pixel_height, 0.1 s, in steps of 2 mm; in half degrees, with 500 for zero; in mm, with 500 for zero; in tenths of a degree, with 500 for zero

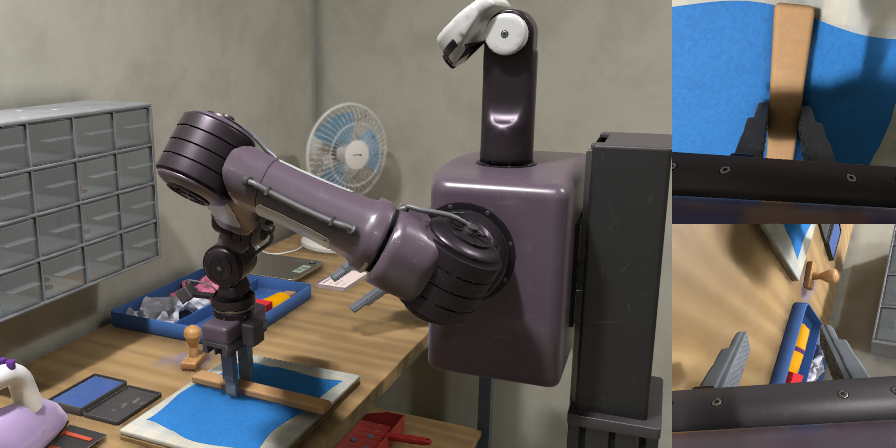R 17 479 1405, -82 50 -27, -48 -87 -15, 66. L -161 547 1153, 2 100 4, 47 -5 88, 27. Base. Camera 1405, 0 24 97, 100 1 0

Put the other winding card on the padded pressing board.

R346290463 L238384427500500500494 B500500500
